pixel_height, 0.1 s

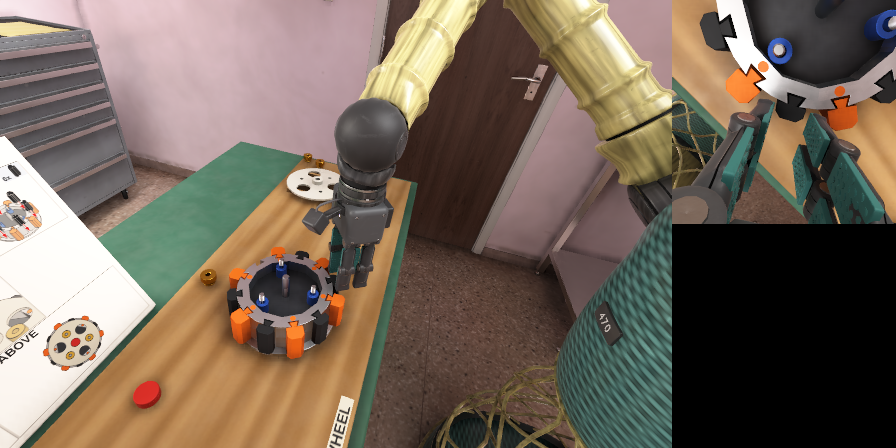R 58 376 375, 0 100 0, -29 0 96, 29. Camera 463, 6 60 80, 99 -10 0

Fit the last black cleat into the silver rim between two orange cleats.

R349257100500473500515
